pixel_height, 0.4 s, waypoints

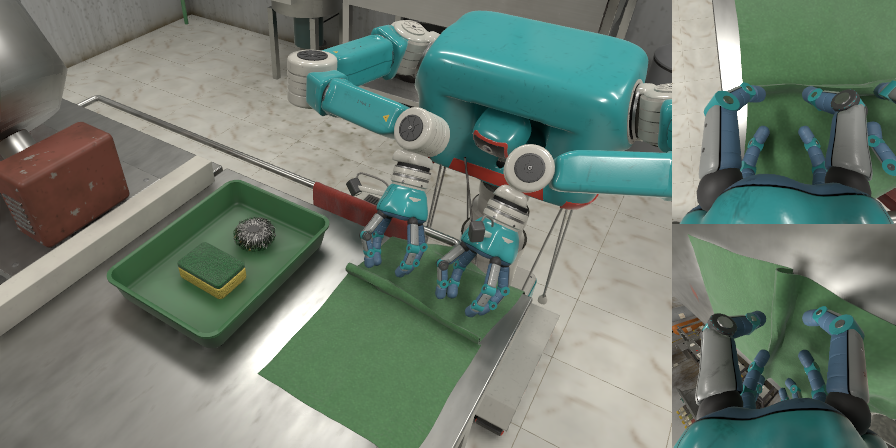R 84 636 638, -24 79 -57, 87 43 24, 56, tips 0 -34 123, 35 0 123, 0 35 123, -34 0 123. L 189 636 563, -41 78 -47, -90 -44 5, 56, tips 0 35 123, 35 0 124, 0 -35 123, -35 0 123. Camera 672, 0 65 76, 100 0 0

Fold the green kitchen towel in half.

R387269022500500500501t500500500i500500500m500500500r500500500 L460305021500500500501t500499500i500500500m500500500r499500500
